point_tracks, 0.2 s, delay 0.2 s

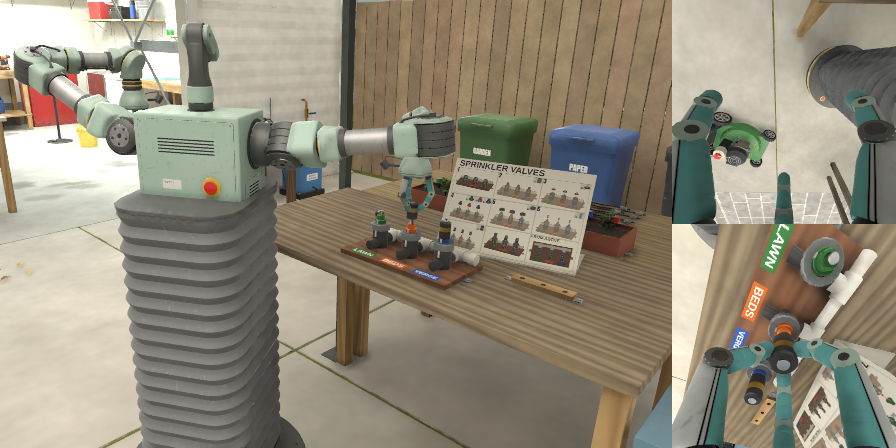R 223 -53 1625, -2 95 32, 72 -21 66, 25, tips 0 -21 145, 18 10 145, -18 10 145. L -644 -282 1815, -2 95 32, 97 9 -21, 142, tips 0 82 147, 71 -41 147, -71 -41 147. Base. Camera 644, 2 -95 -32
0: (414.7, 164.0, 1.587)
1: (407.0, 206.1, 1.610)
2: (416.8, 203.2, 1.640)
3: (0.000, -0.021, 0.145)
4: (0.018, 0.010, 0.145)
5: (-0.018, 0.010, 0.145)
10: (132.4, 98.2, 1.776)
11: (158.8, 137.4, 1.798)
12: (113.8, 134.6, 1.832)
13: (0.000, 0.082, 0.147)
14: (0.071, -0.041, 0.147)
15: (-0.071, -0.041, 0.147)
base: (0.000, 0.000, 0.000)

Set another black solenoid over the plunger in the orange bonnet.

0: (414.3, 166.4, 1.589)
1: (408.2, 208.0, 1.617)
2: (414.9, 206.0, 1.638)
3: (0.000, -0.002, 0.135)
4: (-0.008, -0.004, 0.129)
5: (0.008, -0.005, 0.127)
10: (132.5, 98.2, 1.776)
11: (158.9, 137.4, 1.798)
12: (113.9, 134.6, 1.832)
base: (0.000, 0.000, -0.001)
